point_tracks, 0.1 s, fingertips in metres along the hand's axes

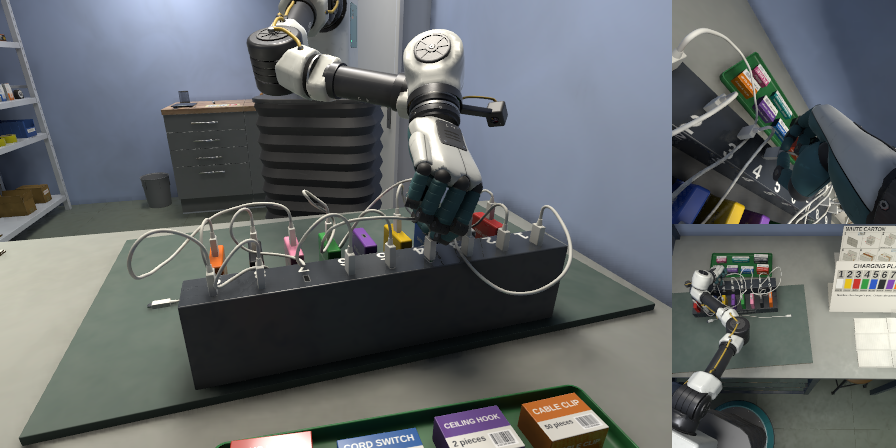R 106 20 457, -30 92 26, 26 34 -91, 0, tips 17 36 105, 19 53 107, 7 43 71, -10 40 64, -21 39 58. Base. Camera 347, -2 -92 -39
0: (466.1, 140.0, 0.427)
1: (422.2, 236.9, 0.467)
2: (430.2, 243.4, 0.448)
3 thumb: (0.017, 0.036, 0.105)
4 index: (0.019, 0.053, 0.107)
5 middle: (0.007, 0.043, 0.071)
6 ring: (-0.010, 0.040, 0.064)
7 little: (-0.021, 0.039, 0.058)
base: (0.000, 0.000, 0.000)

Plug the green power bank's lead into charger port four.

0: (463.9, 151.1, 0.432)
1: (420.5, 245.8, 0.472)
2: (428.3, 252.6, 0.454)
3 thumb: (0.018, 0.041, 0.104)
4 index: (0.020, 0.047, 0.105)
5 middle: (0.007, 0.043, 0.068)
6 ring: (-0.010, 0.040, 0.061)
7 little: (-0.020, 0.040, 0.055)
